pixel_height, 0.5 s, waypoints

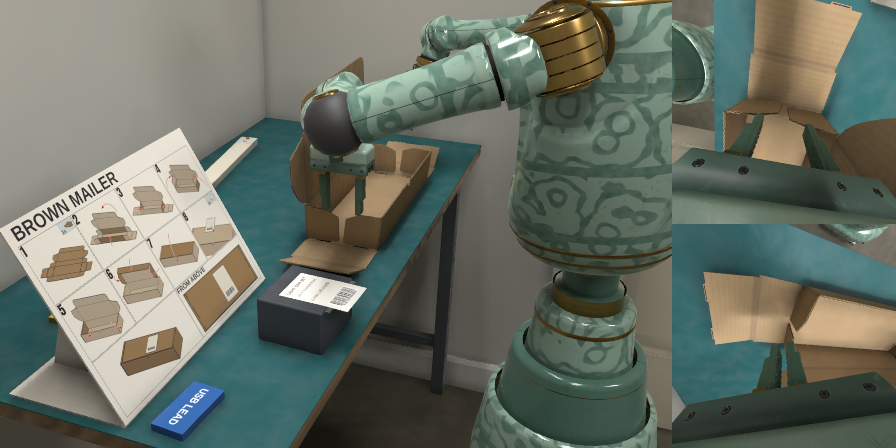R 172 570 1725, -31 94 -12, 11 -9 -99, 9. L 16 604 1339, 2 100 -1, -93 2 36, 55. Base. Camera 688, 0 43 90, 100 -1 0

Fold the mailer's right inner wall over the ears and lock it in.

R415128067496549507492 L342208077500500500499 B500500500
